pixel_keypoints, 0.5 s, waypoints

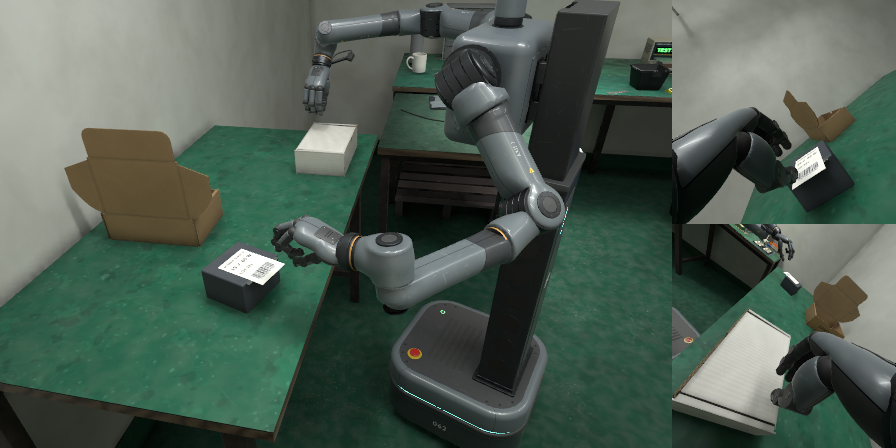R -51 -384 1564, 2 85 52, -36 49 -79, 21, tips 17 28 124, 25 65 125, 6 65 125, -14 65 121. L -85 53 889, -59 44 68, 65 76 7, 26, tips 17 -26 124, 25 -68 125, 6 -68 125, -13 -40 66. Base. Camera 662, -2 -84 -54

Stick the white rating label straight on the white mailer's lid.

R483273500485326498482329503t500501500i500500500m500501500r500500500 L484553555448584550437559544t500500500i500500500m500500500r500500500 B500500499
